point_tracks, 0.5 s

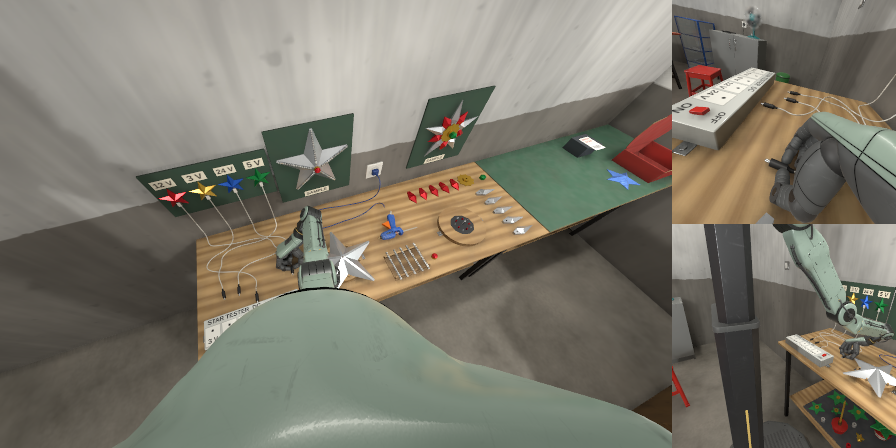R -193 197 979, 10 84 53, -97 20 -14, 2, tips 24 40 128, 25 69 131, 8 52 90, -13 48 80. Base. Camera 916, 0 -57 -83
0: (285.0, 246.4, 0.915)
1: (293.4, 267.4, 0.980)
2: (288.4, 268.5, 0.977)
3: (0.024, 0.040, 0.128)
4: (0.025, 0.069, 0.131)
5: (0.008, 0.052, 0.090)
6: (-0.013, 0.048, 0.080)
base: (0.000, 0.000, 0.000)

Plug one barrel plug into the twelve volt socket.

0: (285.2, 247.3, 0.918)
1: (293.3, 268.3, 0.983)
2: (288.8, 269.3, 0.980)
3: (0.023, 0.047, 0.125)
4: (0.026, 0.061, 0.127)
5: (0.008, 0.052, 0.086)
6: (-0.013, 0.048, 0.076)
